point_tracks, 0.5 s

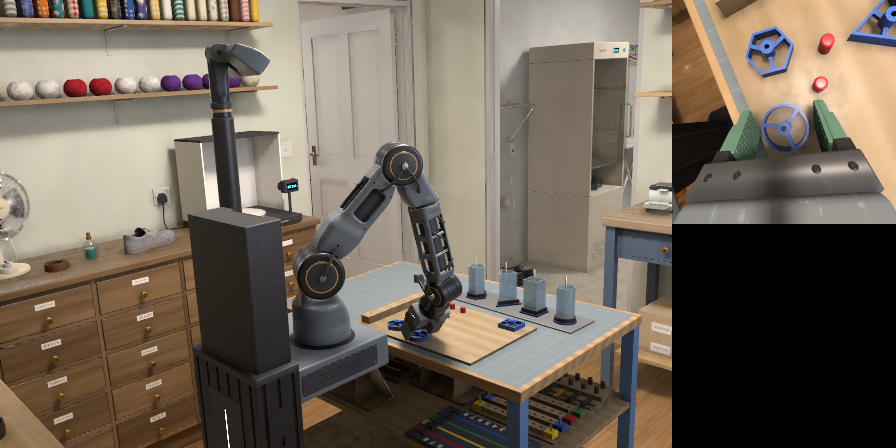R 220 282 1721, -24 63 74, 89 -15 42, 67. Base. Camera 695, -6 -97 -22
0: (432.5, 303.8, 1.632)
1: (403.1, 331.5, 1.702)
2: (430.1, 324.4, 1.739)
base: (0.000, 0.000, 0.000)

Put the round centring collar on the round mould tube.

0: (432.6, 303.8, 1.632)
1: (405.6, 330.9, 1.705)
2: (427.9, 325.0, 1.736)
